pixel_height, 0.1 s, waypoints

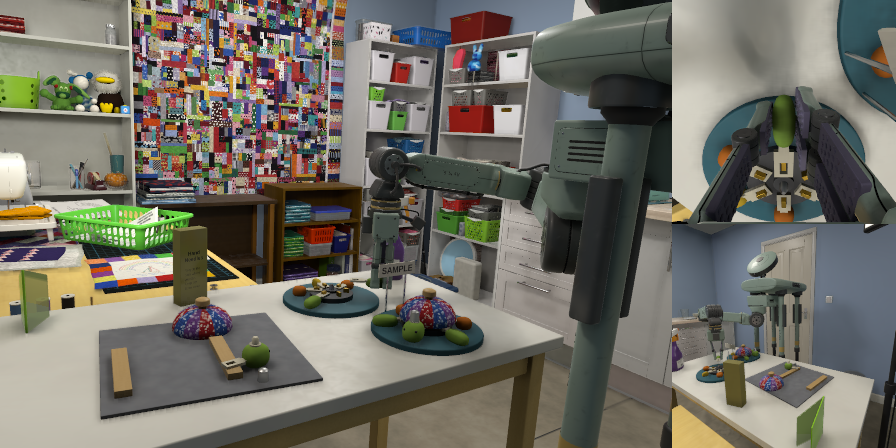R 110 309 1067, 0 100 0, -1 0 -100, 18. Base. Camera 365, 1 18 98, 100 -5 0

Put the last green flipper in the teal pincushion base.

R371282045500500500497 B500500500
